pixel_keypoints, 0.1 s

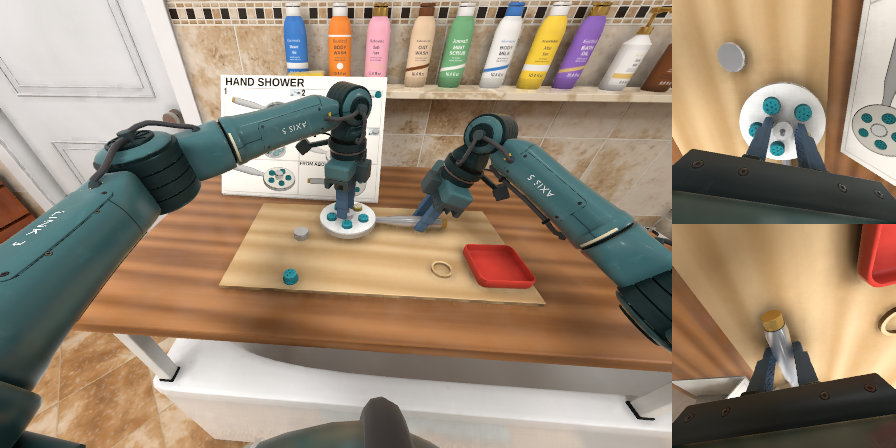R 183 -7 543, -31 65 69, -8 70 -70, 25. L 21 -35 542, 0 79 62, 39 -57 73, 32. Base. Camera 353, 0 -79 -61

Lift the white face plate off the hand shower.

R617430501582489485583499518 L510399505513467509503488500 B500500500
